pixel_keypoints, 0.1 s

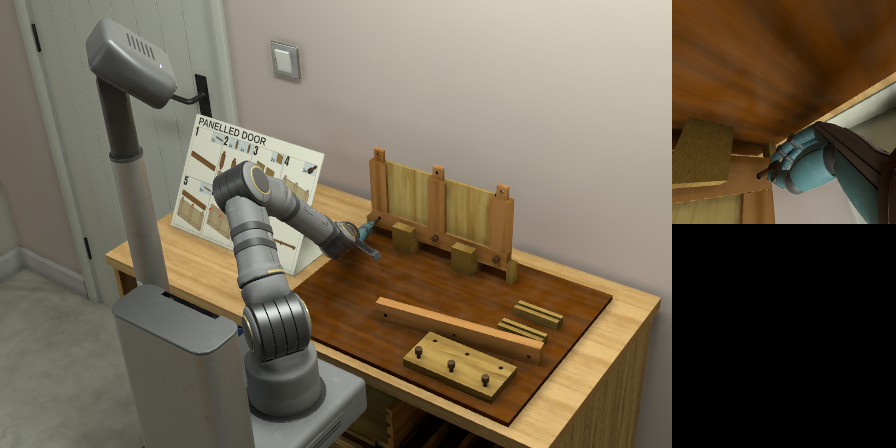R 74 7 2209, 60 -46 65, -46 47 76, 6, tips 13 30 104, 21 48 105, 6 48 105. Base. Camera 1269, -6 -84 -54

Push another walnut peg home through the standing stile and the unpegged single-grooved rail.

R502537502535497503530503501t503516494i497488495m499493497 B500500500
